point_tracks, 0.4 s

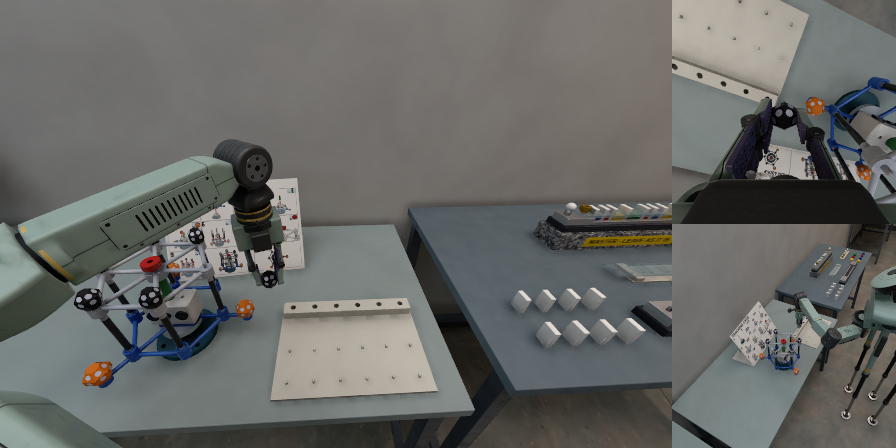R -145 108 532, 1 83 55, -92 22 -32, 30. Base. Camera 580, 0 -83 -55
0: (256.9, 227.3, 0.466)
1: (278.8, 270.1, 0.540)
2: (255.3, 276.8, 0.524)
base: (0.000, 0.000, 0.000)

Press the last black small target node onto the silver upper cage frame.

0: (206.8, 201.7, 0.437)
1: (228.8, 252.4, 0.507)
2: (218.1, 255.6, 0.499)
